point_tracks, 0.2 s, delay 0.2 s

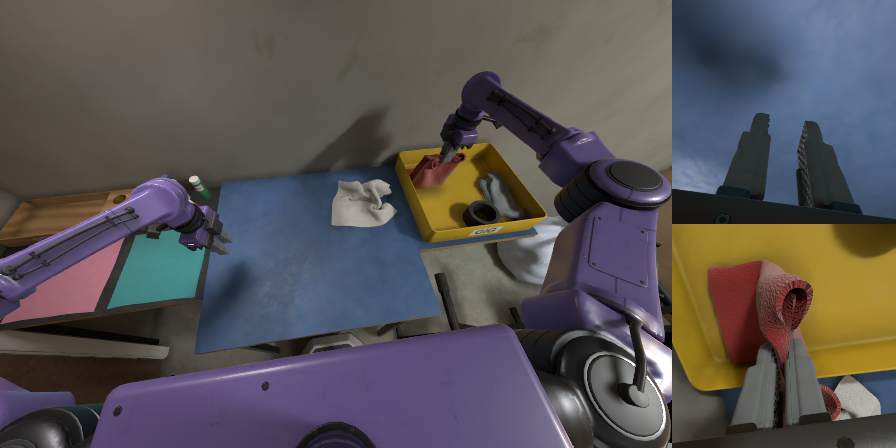R 350 -216 717, 1 46 89, 14 88 -46, 10. L -307 59 616, 17 51 84, -6 -85 52, 25. Base. Head -8 58. Camera 673, 0 -53 -85
0: (462.8, 123.4, 0.610)
1: (442.7, 152.1, 0.724)
2: (446.1, 159.0, 0.710)
10: (192.3, 222.1, 0.515)
11: (224.9, 237.3, 0.628)
12: (221.6, 251.9, 0.604)
base: (0.000, 0.000, 0.000)
head: (-0.141, 1.011)

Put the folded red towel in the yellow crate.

0: (461.1, 167.5, 0.642)
1: (442.3, 190.7, 0.752)
2: (445.6, 197.2, 0.737)
10: (192.1, 222.3, 0.514)
11: (224.8, 237.4, 0.627)
12: (221.5, 252.0, 0.604)
